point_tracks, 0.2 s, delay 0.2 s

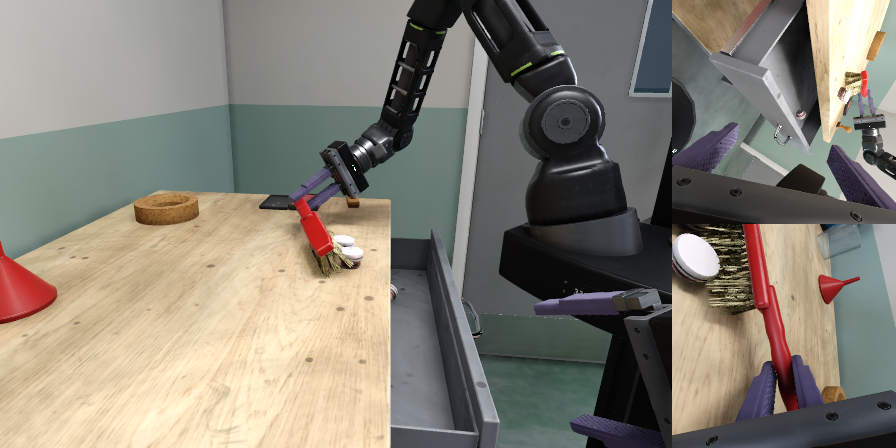R -72 -42 881, -76 60 -25, -46 -77 -44, 21. L 240 145 449, -31 20 93, -25 -96 12, 110. Camera 1202, 1 -95 -32
0: (343.9, 168.4, 0.911)
1: (304.1, 210.3, 0.890)
2: (293.9, 194.1, 0.872)
10: (693.9, 380.5, 0.338)
11: (548.8, 302.2, 0.457)
12: (589.0, 428.4, 0.442)

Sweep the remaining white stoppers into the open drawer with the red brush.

0: (378.8, 162.2, 0.926)
1: (340.9, 202.4, 0.903)
2: (335.8, 195.1, 0.894)
